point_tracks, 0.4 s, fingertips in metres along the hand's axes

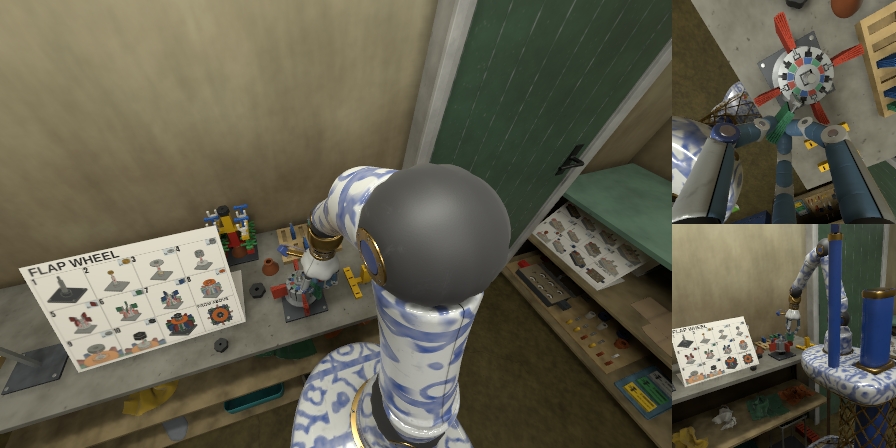R -52 158 679, -15 67 73, 64 -50 58, 8, tips 0 -17 146, 8 5 144, -8 5 144. Base. Camera 748, 0 -70 -72
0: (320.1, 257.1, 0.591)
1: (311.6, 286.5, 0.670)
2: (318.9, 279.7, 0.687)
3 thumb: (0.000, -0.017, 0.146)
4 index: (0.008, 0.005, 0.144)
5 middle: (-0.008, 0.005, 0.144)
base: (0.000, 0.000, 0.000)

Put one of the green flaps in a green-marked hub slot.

0: (320.6, 260.0, 0.598)
1: (313.2, 287.3, 0.681)
2: (318.3, 282.5, 0.692)
3 thumb: (0.000, -0.003, 0.139)
4 index: (0.009, -0.002, 0.142)
5 middle: (-0.009, -0.003, 0.142)
